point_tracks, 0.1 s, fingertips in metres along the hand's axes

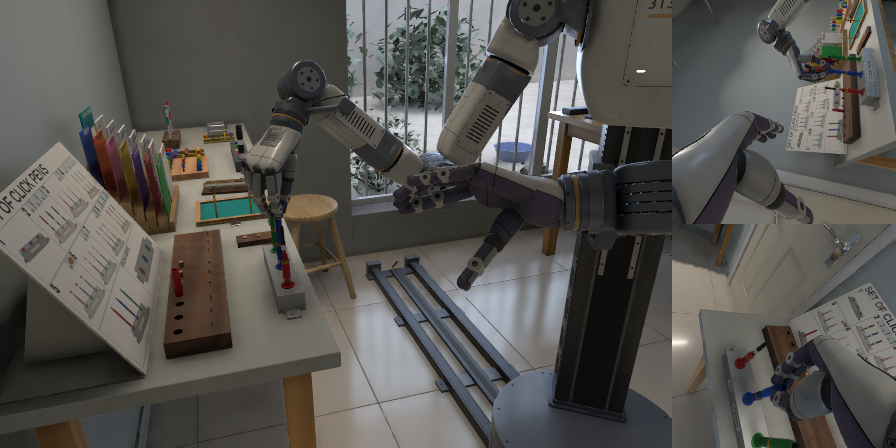R -101 -26 856, -1 92 39, -50 34 -80, 5, tips 15 35 125, 24 55 125, 6 56 126, -10 41 61, -22 39 56. L 114 19 572, -81 58 4, 49 72 -49, 96, tips 15 12 123, 21 -106 124, 4 -106 125, -13 -107 122, -28 -104 102. Base. Camera 453, -4 -92 -39
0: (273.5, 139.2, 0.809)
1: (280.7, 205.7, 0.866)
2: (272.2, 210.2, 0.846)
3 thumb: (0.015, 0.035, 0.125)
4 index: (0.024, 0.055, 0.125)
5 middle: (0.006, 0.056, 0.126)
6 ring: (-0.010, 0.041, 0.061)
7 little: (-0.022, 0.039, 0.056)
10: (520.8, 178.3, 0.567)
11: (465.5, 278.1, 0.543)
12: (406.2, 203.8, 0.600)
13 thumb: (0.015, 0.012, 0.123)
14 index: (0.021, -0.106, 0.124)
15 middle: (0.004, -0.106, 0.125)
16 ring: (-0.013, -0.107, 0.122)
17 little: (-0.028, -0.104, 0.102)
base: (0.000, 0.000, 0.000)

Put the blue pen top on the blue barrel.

0: (273.4, 142.8, 0.811)
1: (279.7, 209.2, 0.866)
2: (272.9, 212.9, 0.850)
3 thumb: (0.015, 0.040, 0.123)
4 index: (0.023, 0.053, 0.125)
5 middle: (0.006, 0.054, 0.124)
7 little: (-0.021, 0.039, 0.056)
10: (520.7, 178.4, 0.567)
11: (465.4, 278.2, 0.543)
12: (406.1, 203.9, 0.600)
